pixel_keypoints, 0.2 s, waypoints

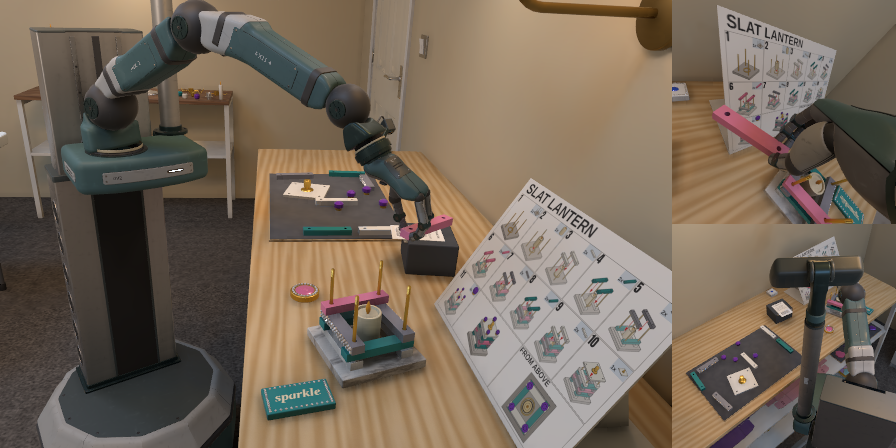R 131 6 933, 12 84 53, 66 33 -67, 17, tips 15 32 124, 21 64 125, 4 63 125. Base. Camera 545, 5 -92 -39

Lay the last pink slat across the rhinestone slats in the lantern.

R555427433556520431565527439t501518494i499490497m500493497 B500500500
